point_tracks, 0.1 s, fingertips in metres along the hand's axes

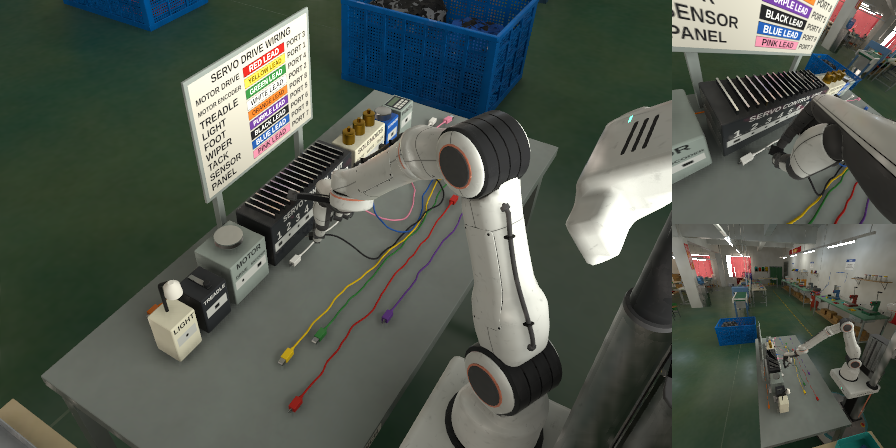R -43 16 1464, -22 70 68, 1 -69 72, 2, tips 21 49 176, 24 80 179, 9 64 89, -14 61 79, -31 60 72. Base. Camera 1095, -1 -74 -67
0: (327.5, 193.3, 1.382)
1: (317.0, 233.0, 1.456)
2: (317.2, 226.6, 1.472)
3 thumb: (0.021, 0.049, 0.176)
4 index: (0.024, 0.080, 0.179)
5 middle: (0.009, 0.064, 0.089)
6 ring: (-0.014, 0.061, 0.079)
7 little: (-0.031, 0.060, 0.072)
base: (0.000, 0.000, 0.000)

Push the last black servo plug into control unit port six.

0: (334.3, 184.3, 1.402)
1: (323.4, 222.2, 1.480)
2: (324.9, 216.6, 1.494)
3 thumb: (0.024, 0.068, 0.170)
4 index: (0.027, 0.059, 0.170)
7 little: (-0.030, 0.059, 0.072)
